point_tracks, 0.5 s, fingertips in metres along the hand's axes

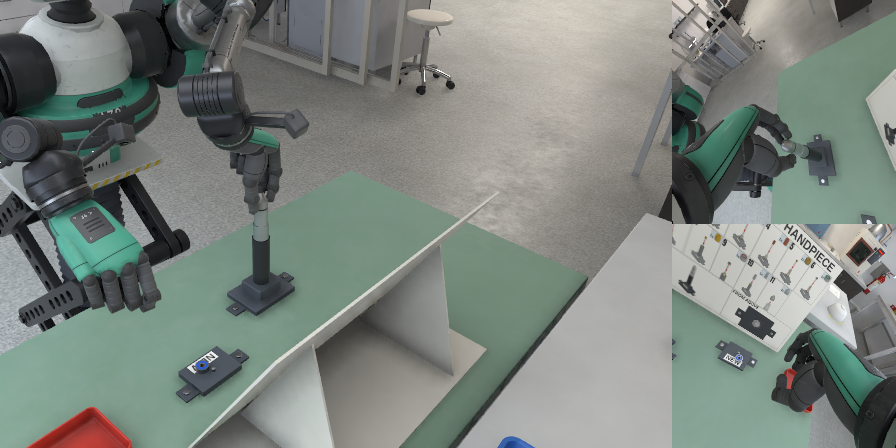R -252 97 744, 0 82 58, 77 37 -53, 11, tips 17 28 106, 18 66 107, 6 43 75, -9 40 66, -21 39 60. L -113 -38 902, -6 84 54, -30 50 -81, 24, tips 15 -27 125, 24 -66 126, 6 -65 125, -10 -42 56, -22 -42 51. Base. Camera 656, 6 -83 -55
0: (108.9, 221.8, 0.674)
1: (123.0, 296.0, 0.752)
2: (138.1, 307.2, 0.735)
3 thumb: (0.017, 0.028, 0.106)
4 index: (0.018, 0.066, 0.107)
5 middle: (0.006, 0.043, 0.075)
6 ring: (-0.009, 0.040, 0.066)
7 little: (-0.021, 0.039, 0.060)
10: (258.5, 122.5, 0.838)
11: (252.9, 204.3, 0.884)
12: (264.8, 190.7, 0.920)
13 thumb: (0.015, -0.027, 0.125)
14 index: (0.024, -0.066, 0.126)
15 middle: (0.006, -0.065, 0.125)
16 ring: (-0.010, -0.042, 0.056)
17 little: (-0.022, -0.042, 0.051)
base: (0.000, 0.000, 0.000)

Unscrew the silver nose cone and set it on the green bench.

0: (109.0, 221.4, 0.675)
1: (123.1, 295.7, 0.752)
2: (138.2, 306.8, 0.736)
5 middle: (0.006, 0.044, 0.075)
7 little: (-0.020, 0.039, 0.060)
10: (259.2, 122.1, 0.838)
11: (244.4, 196.9, 0.900)
12: (273.8, 196.7, 0.906)
13 thumb: (0.015, -0.027, 0.124)
14 index: (0.024, -0.066, 0.125)
15 middle: (0.006, -0.065, 0.126)
16 ring: (-0.010, -0.040, 0.066)
17 little: (-0.021, -0.039, 0.058)
